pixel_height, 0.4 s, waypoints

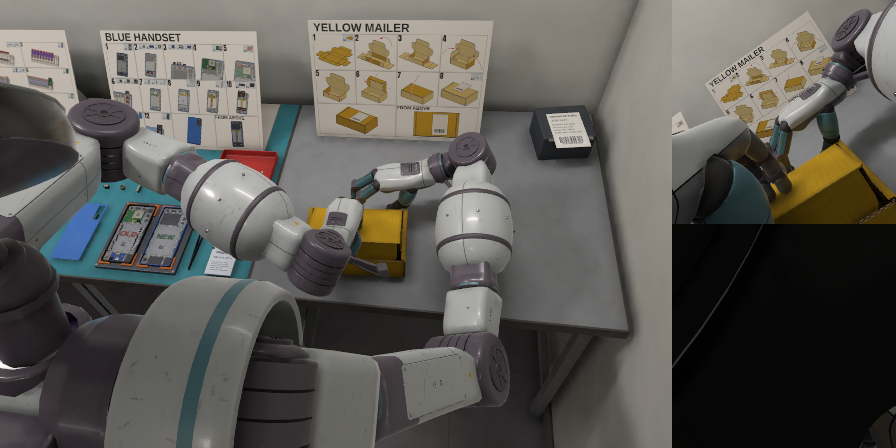R -11 948 757, -50 87 3, -86 -50 5, 40, tips 21 28 153, 30 88 154, 6 88 154. L -55 879 628, 3 96 28, -12 29 -95, 43, tips 21 -27 154, 30 -90 155, 6 -90 155. Base. Camera 986, -8 79 60, 99 10 0

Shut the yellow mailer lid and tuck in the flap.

R372208037500500500500t500501500i500501501m500500500 L351239105498500500499t500500500i500501499m500502500 B500500500
